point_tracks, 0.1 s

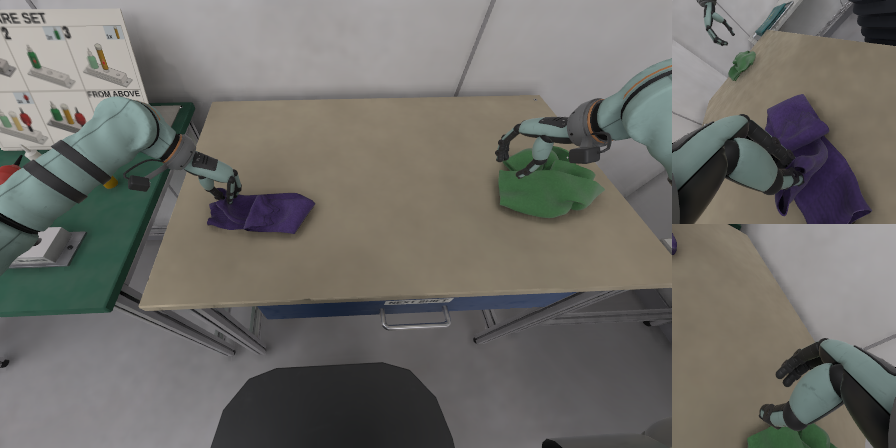R 325 -110 495, -1 55 83, -39 -77 51, 33, tips 12 17 104, 18 62 105, 4 62 106. L -227 -54 570, -2 55 83, -99 8 -8, 0, tips 13 -27 105, 18 -39 105, 4 -39 105. Base. Head -3 49. Camera 631, 1 -55 -83
0: (556.1, 103.1, 0.395)
1: (521.6, 172.9, 0.481)
2: (501.0, 154.1, 0.508)
3: (0.012, 0.017, 0.104)
4: (0.018, 0.062, 0.105)
5: (0.004, 0.062, 0.106)
10: (207.3, 153.9, 0.470)
11: (223.4, 197.7, 0.569)
12: (233.1, 197.0, 0.570)
13: (0.013, -0.027, 0.105)
14: (0.018, -0.039, 0.105)
15: (0.004, -0.039, 0.105)
base: (0.000, 0.000, 0.000)
head: (-0.051, 0.849)

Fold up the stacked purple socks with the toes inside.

0: (556.3, 103.4, 0.395)
1: (521.7, 173.1, 0.482)
2: (501.2, 154.3, 0.508)
3: (0.012, 0.017, 0.105)
5: (0.004, 0.063, 0.105)
10: (231.9, 139.7, 0.450)
11: (235.4, 187.5, 0.545)
12: (245.7, 187.8, 0.549)
13: (0.015, -0.056, 0.093)
14: (0.015, -0.023, 0.096)
15: (0.004, -0.029, 0.100)
head: (-0.052, 0.852)
